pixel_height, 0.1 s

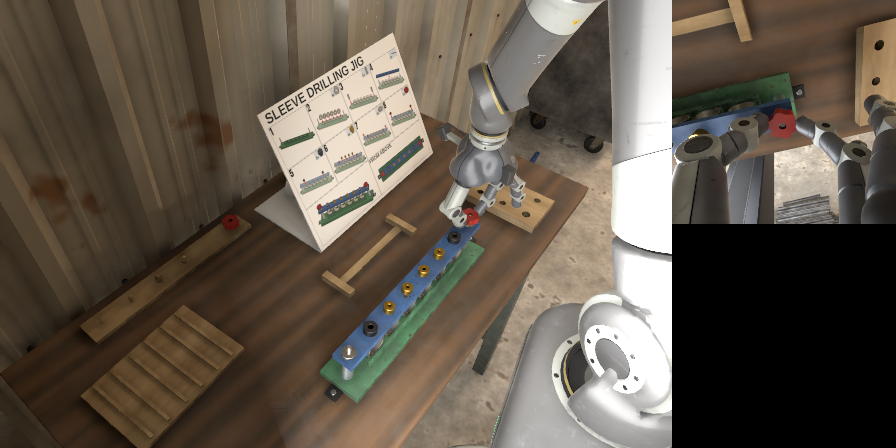R 269 707 721, 6 100 4, 82 -7 57, 28, tips 0 -29 176, 30 96 176, 0 23 178, -30 95 176. Base. Camera 816, 1 72 70, 100 -2 0

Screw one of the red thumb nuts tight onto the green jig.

R471211109499553499485t500512496i500500500m500483494r500500500 B500500500
